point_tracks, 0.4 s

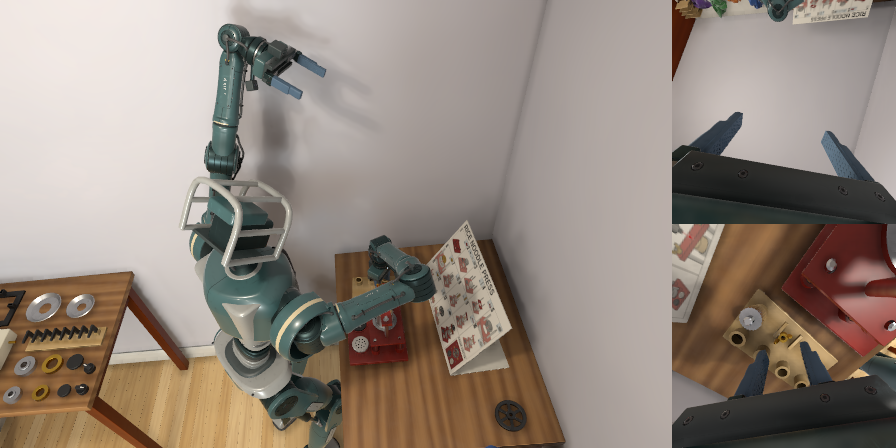R 169 212 1624, 11 67 74, -59 64 -49, 44. L -63 -332 1052, 86 51 -6, 42 -63 65, 110. Base. Camera 2212, -10 -67 -73
0: (380.5, 261.5, 1.536)
1: (386.5, 275.4, 1.640)
2: (376.8, 287.9, 1.609)
10: (264.8, 55.8, 1.059)
11: (320.6, 69.7, 1.094)
12: (294.8, 93.2, 1.009)
base: (0.000, 0.000, 0.000)

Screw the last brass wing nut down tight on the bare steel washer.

0: (381.6, 267.5, 1.560)
1: (386.8, 281.1, 1.664)
2: (378.5, 293.0, 1.633)
